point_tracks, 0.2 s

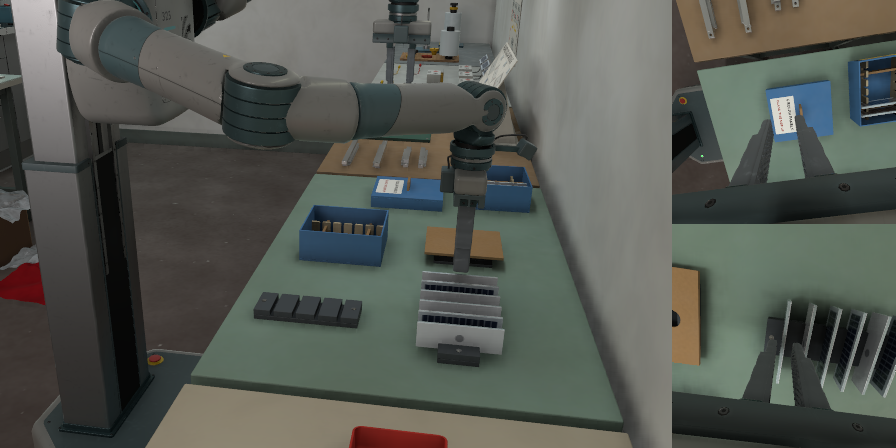R 209 62 1139, -2 93 38, -16 37 -92, 20. L 147 -303 1600, -2 93 37, 99 7 -14, 30. Base. Camera 557, 2 -93 -38
0: (466.9, 192.4, 1.094)
1: (460.3, 255.5, 1.158)
2: (460.5, 265.5, 1.121)
10: (400.7, 40.6, 1.556)
11: (408.7, 93.9, 1.597)
12: (387.2, 92.9, 1.603)
base: (0.000, 0.000, 0.000)

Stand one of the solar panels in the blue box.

0: (465.7, 199.8, 1.100)
1: (459.3, 262.1, 1.164)
2: (459.4, 272.3, 1.127)
10: (400.7, 40.7, 1.556)
11: (408.7, 93.9, 1.597)
12: (387.2, 92.9, 1.604)
